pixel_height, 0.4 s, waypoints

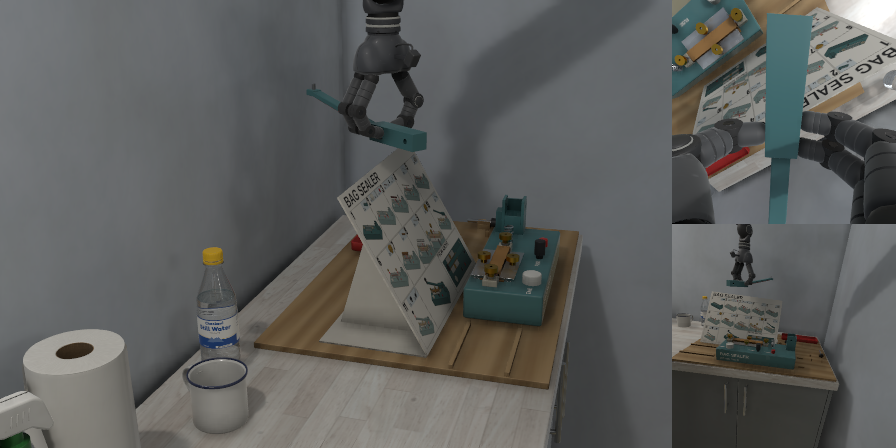R 76 318 1434, -1 100 0, -82 0 -57, 27, tips 0 -27 158, 15 23 160, -15 23 160. Base. Camera 657, -1 32 95, 100 3 0

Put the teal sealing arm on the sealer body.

R425130340500436499485t500508496i500493497m500492497 B500500500
